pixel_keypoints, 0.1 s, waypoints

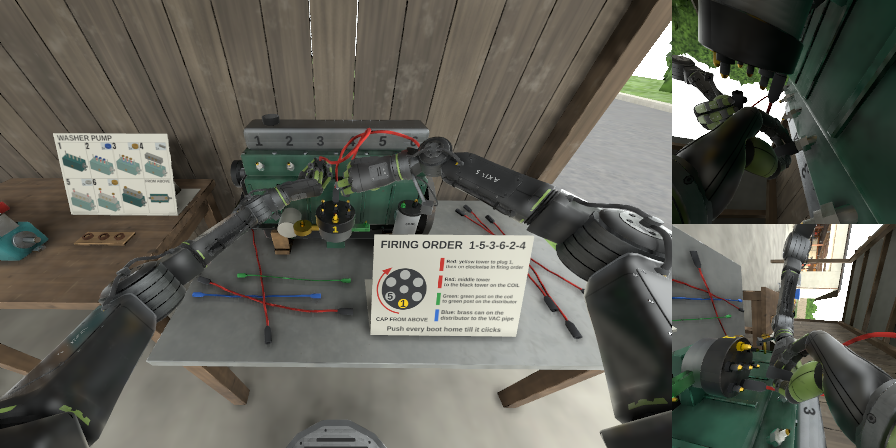R 31 -95 596, -45 4 89, -87 21 -45, 13, tips 14 31 124, 23 58 125, 5 59 125, -10 43 56, -22 42 51. L -48 -175 663, 34 -90 28, -94 -33 9, 12, tips 8 -33 123, 22 -59 124, 4 -62 125, -10 -43 56, -22 -42 51. Base. Head 0 41. Camera 676, 0 -75 -66

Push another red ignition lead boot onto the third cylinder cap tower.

R538431504514444499507446509t502529489i498484493m500487494r500500500l500500500 L468463509480410510486413513t511464483i498515494m501517492r500500500l501501501 B500500500 E500502
